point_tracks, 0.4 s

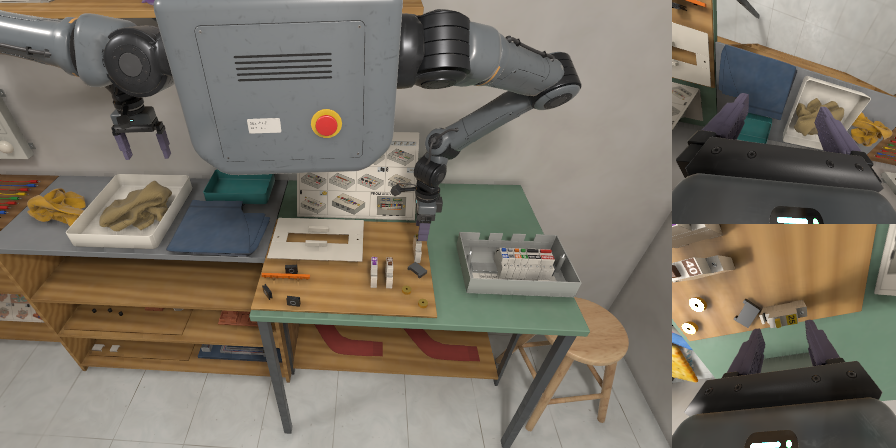R 260 17 1235, 3 77 64, 8 -64 76, 58. L -508 -191 1101, 2 77 64, -100 3 0, 94. Base. Camera 926, -3 -77 -64
0: (425.4, 196.5, 1.158)
1: (421.9, 237.2, 1.206)
2: (419.9, 220.4, 1.265)
10: (131.0, 110.1, 1.024)
11: (125.2, 152.8, 1.101)
12: (167.5, 151.4, 1.101)
base: (0.000, 0.000, 0.000)

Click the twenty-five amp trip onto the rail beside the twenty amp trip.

0: (425.6, 199.9, 1.167)
1: (421.9, 240.3, 1.214)
2: (419.8, 223.5, 1.274)
10: (131.2, 110.2, 1.024)
11: (125.4, 152.9, 1.101)
12: (167.7, 151.5, 1.101)
